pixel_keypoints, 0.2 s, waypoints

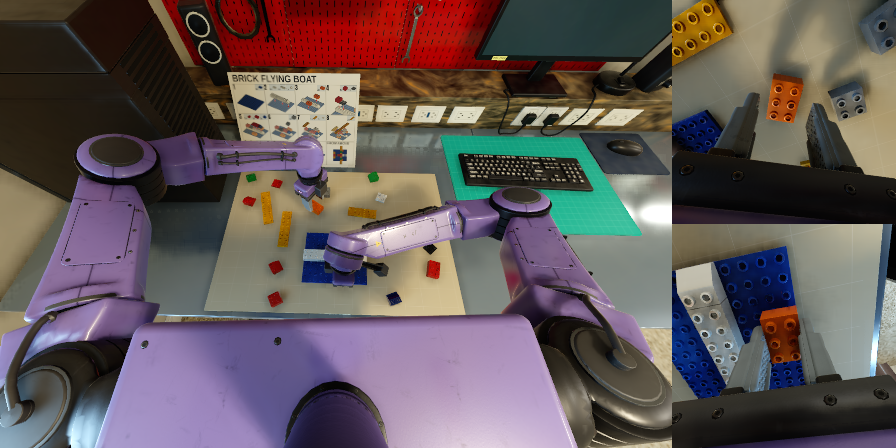R 19 146 637, 0 45 89, -5 89 -45, 30. L -71 -75 736, 0 45 89, 60 -72 37, 48. Base. Head -1 63. Camera 684, 0 -45 -89

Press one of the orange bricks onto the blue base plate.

R507556506506565501505587508 L474429499484454499471475499 B500500500 E500499
